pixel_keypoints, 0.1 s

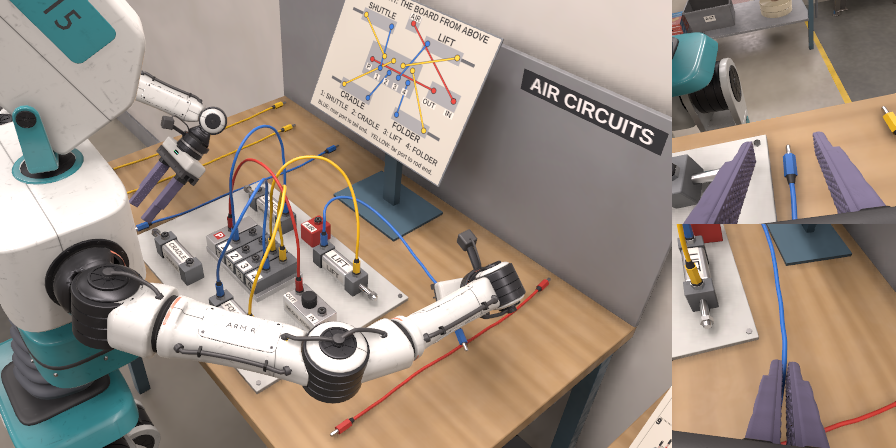R 210 135 1274, -15 16 98, 97 -15 18, 6. L -441 -35 1531, -64 77 5, -57 -52 63, 62. Base. Camera 1000, 0 -77 -64

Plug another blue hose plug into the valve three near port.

R637626484606631485622627486 L339415500
